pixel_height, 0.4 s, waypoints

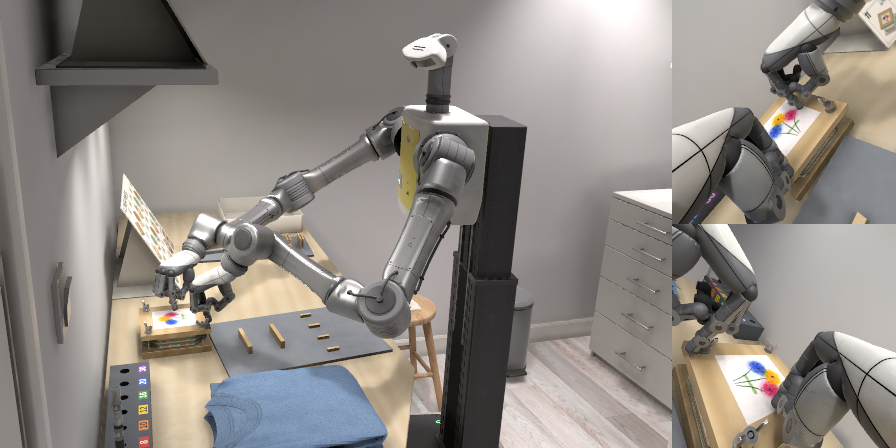R -392 700 1513, -11 93 -34, -53 -35 -77, 0, tips 23 48 87, 20 43 130, 7 47 80, -11 43 71. L -284 694 1445, 0 100 0, 100 0 -7, 0, tips 22 -47 87, 18 -55 135, 7 -47 80, -11 -44 71. Base. Camera 772, 1 30 95, 100 -2 0

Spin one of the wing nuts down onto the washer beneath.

R172313050502501499500t500500500i499501501m500500500r501500500 L200325076500500499500t500500500i501504499m500500500r500500500
